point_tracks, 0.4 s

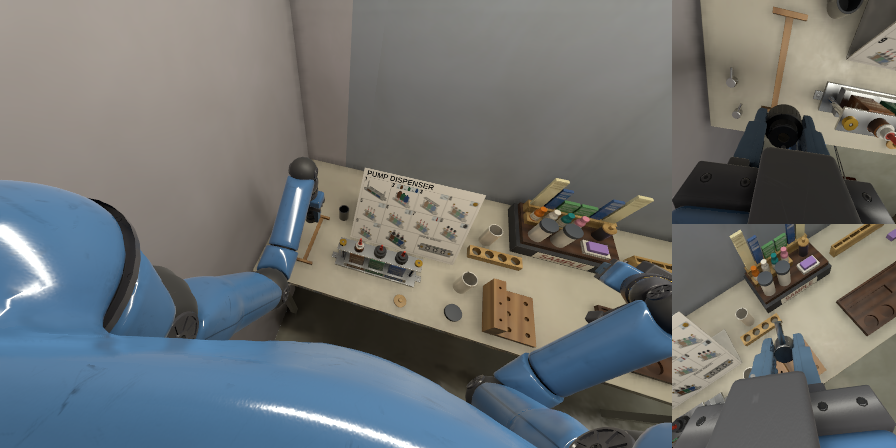R 596 108 556, 48 -7 88, 73 58 -36, 23. L -87 -29 890, 0 52 86, 95 25 -16, 40. Base. Head 18 58. Camera 1753, 0 -53 -85
0: (643.4, 289.5, 0.451)
1: (600.7, 266.8, 0.564)
2: (622.9, 279.6, 0.549)
10: (306.2, 193.4, 0.788)
11: (317.9, 216.9, 0.886)
12: (301.5, 212.6, 0.895)
base: (0.000, 0.000, 0.000)
head: (0.310, 1.017)

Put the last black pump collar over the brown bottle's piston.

0: (643.6, 289.7, 0.450)
1: (603.1, 268.2, 0.562)
2: (620.7, 278.4, 0.550)
10: (327.3, 199.5, 0.761)
11: (336.0, 222.9, 0.860)
12: (320.6, 218.8, 0.868)
head: (0.308, 1.017)
